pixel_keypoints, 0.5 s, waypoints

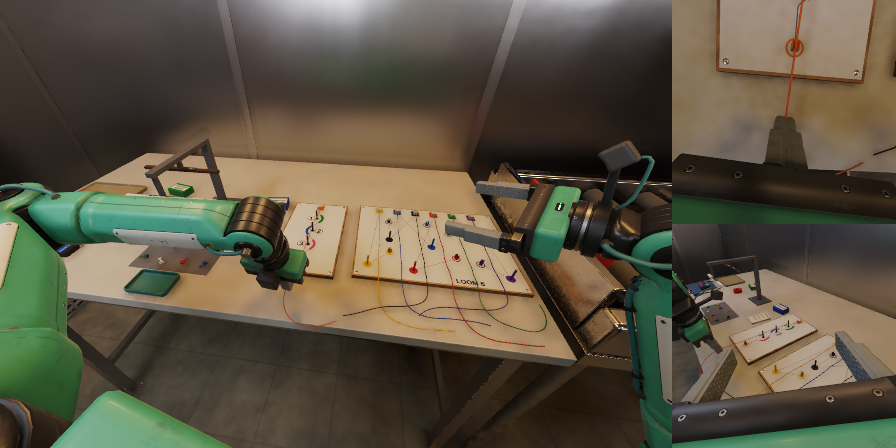R 215 -28 407, -70 -23 67, 66 -57 49, 110. L -105 128 545, 7 60 80, 97 15 -19, 0. Camera 471, 0 -79 -61

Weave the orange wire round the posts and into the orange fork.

R730499500615508500647443500 L438558524456598519447595519
